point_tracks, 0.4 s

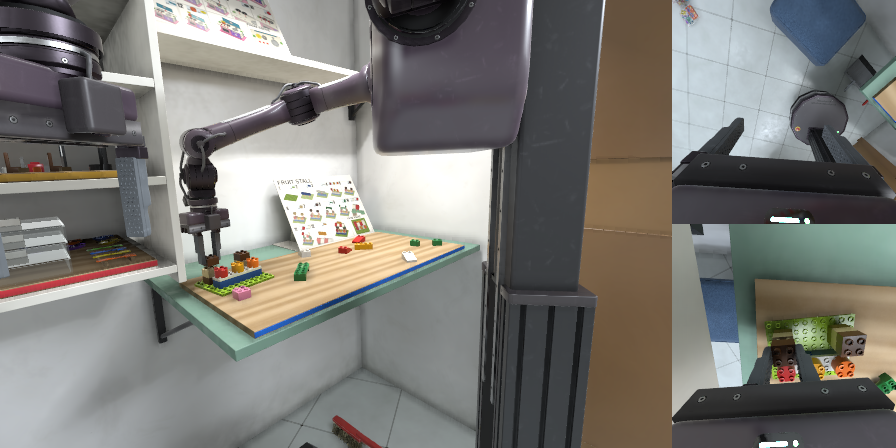R -324 86 836, 4 98 18, 62 -16 77, 31. L -203 11 257, 4 98 18, 19 -18 97, 110. Base. Camera 308, -4 -98 -17
0: (203.2, 210.0, 0.815)
1: (199.2, 258.9, 0.817)
2: (217.3, 254.1, 0.856)
10: (48.3, 75.1, 0.236)
11: (140.3, 222.3, 0.320)
12: (-25.9, 261.2, 0.195)
base: (0.000, 0.000, 0.000)

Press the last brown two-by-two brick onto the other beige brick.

0: (203.5, 212.7, 0.816)
1: (205.2, 260.0, 0.830)
2: (212.5, 258.0, 0.845)
10: (47.9, 75.2, 0.236)
11: (140.1, 222.4, 0.320)
12: (-26.2, 261.4, 0.194)
